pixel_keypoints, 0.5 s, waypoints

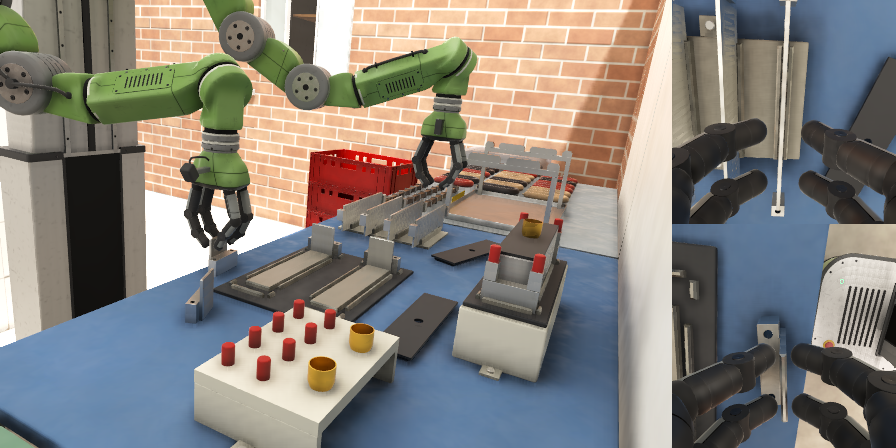R -199 24 856, -9 96 27, -93 -17 32, 9, tips 18 -12 147, 18 12 147, -18 12 147, -18 -12 147. L 222 -95 1111, -8 96 27, 89 19 -42, 20, tips 18 18 146, 18 -19 147, -18 -18 146, -18 18 147. Base. Camera 325, 8 -96 -27

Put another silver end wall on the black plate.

R384417500388523502377520499t500508497i500491497m500491497r500510497 L607352500607436501591432499t500500500i500500500m500500500r500500500 B500500500
